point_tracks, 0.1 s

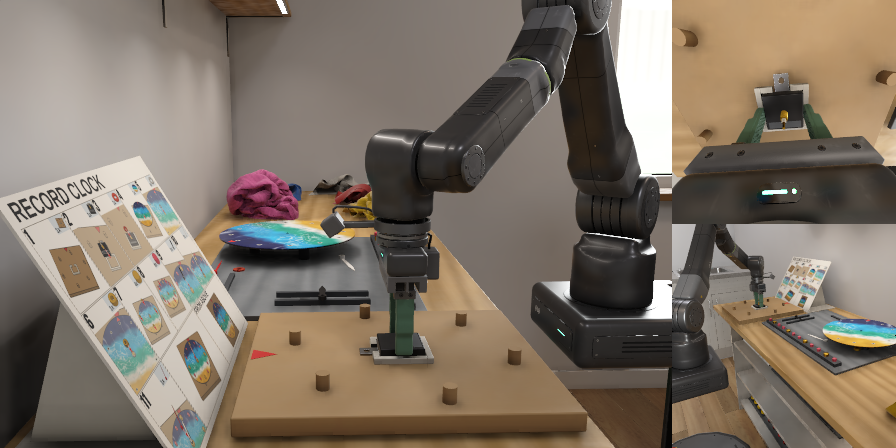R 83 142 812, 1 98 19, -2 -19 98, 55. Base. Camera 344, 0 -98 -19
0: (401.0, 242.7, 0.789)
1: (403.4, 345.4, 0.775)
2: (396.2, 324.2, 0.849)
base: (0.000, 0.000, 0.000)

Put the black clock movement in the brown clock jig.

0: (401.7, 242.7, 0.788)
1: (404.6, 348.9, 0.765)
2: (395.3, 321.1, 0.859)
